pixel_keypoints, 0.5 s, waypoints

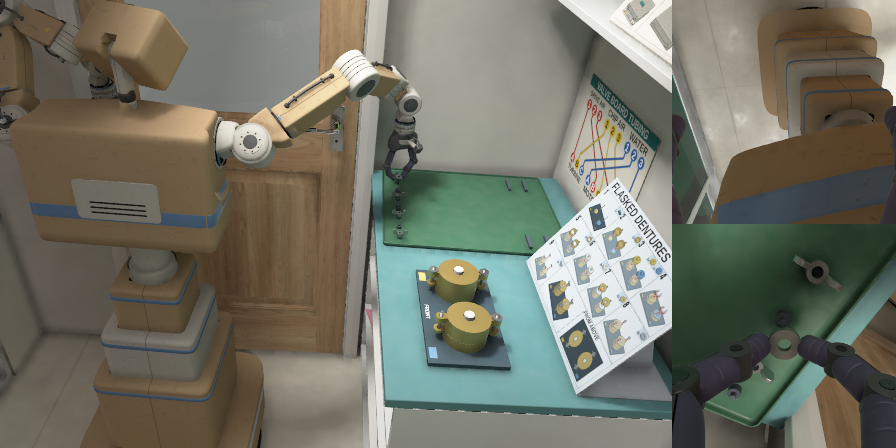R 186 -146 1682, -4 82 57, -90 22 -38, 16, tips 0 -16 145, 0 16 146. L -594 -206 1519, -4 82 57, 100 8 -3, 126, tips 0 75 146, 0 -74 147. Base. Camera 895, 4 -82 -57

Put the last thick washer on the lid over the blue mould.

R578404389576464389568463398t500506498i500492497 L271322500 B500500500
